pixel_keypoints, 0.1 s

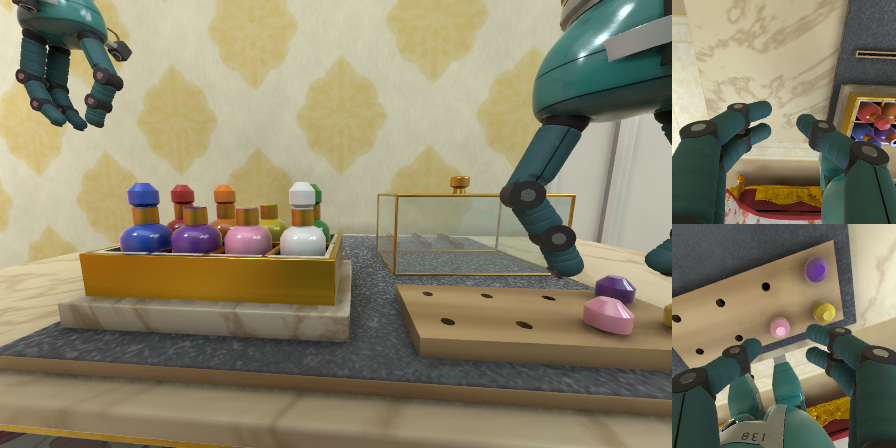R 183 20 143, 9 99 11, 94 -5 -34, 39, tips 0 -29 145, 12 27 146, -12 28 146. L -339 -145 297, 1 99 14, 100 1 -9, 22, tips 0 20 145, 12 -19 146, -12 -19 147. Base. Head 5 8. Camera 919, 0 -99 -14

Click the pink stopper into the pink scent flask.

R788259512728553502837554522t500505500i500496500m500495500 L229184500261335499230337500t500499500i500499500m500500500 B500500500 E499500
